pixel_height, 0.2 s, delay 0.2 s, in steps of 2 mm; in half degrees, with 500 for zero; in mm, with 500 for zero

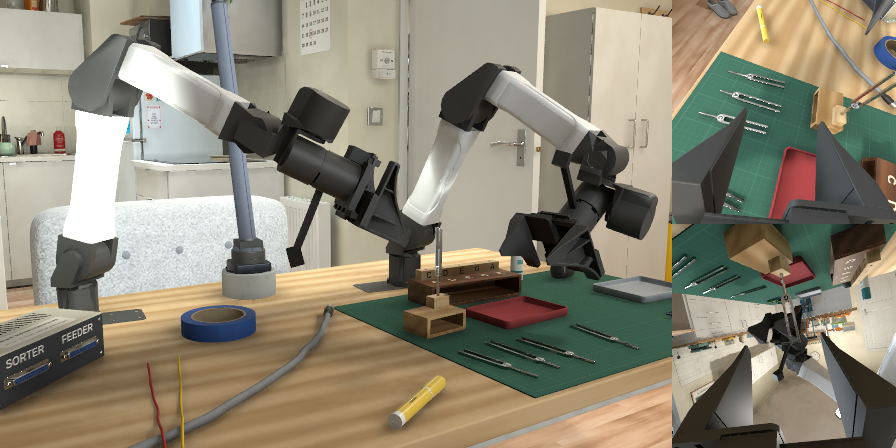R 80 154 944, 87 44 24, -25 -2 97, 75. L 276 178 933, -64 57 -52, -65 -3 76, 75. Camera 1083, 0 14 99, 100 1 0

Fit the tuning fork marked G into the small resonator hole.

R374220476501501500500 L526252452500500500500
